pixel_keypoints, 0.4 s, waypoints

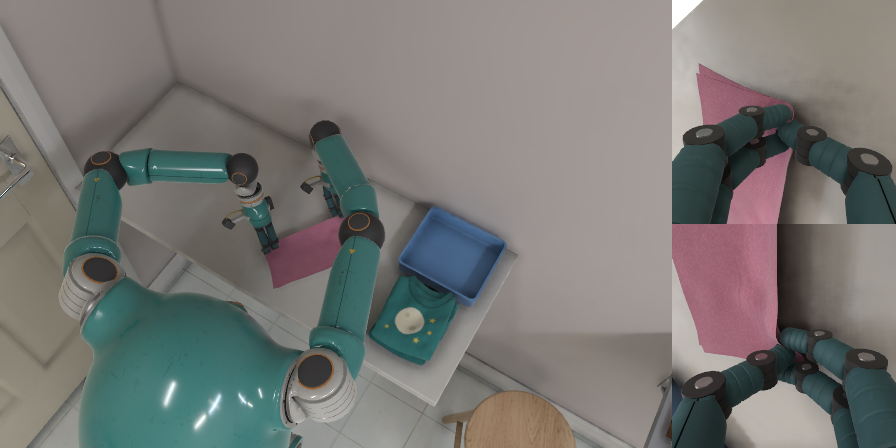R 13 -26 1709, 16 74 65, -44 -54 72, 0, tips 0 0 141, 12 5 145, -12 -4 141. L -165 53 1659, 18 74 65, -46 -53 72, 0, tips 0 4 142, 12 -3 144, -12 -2 144. Base. Camera 2280, 1 -51 -86

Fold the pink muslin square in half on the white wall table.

R497427500510492492499473508t500471505i500522502m500529506 L419476500426522508436542491t500525503i500476503m500475502 B500500500
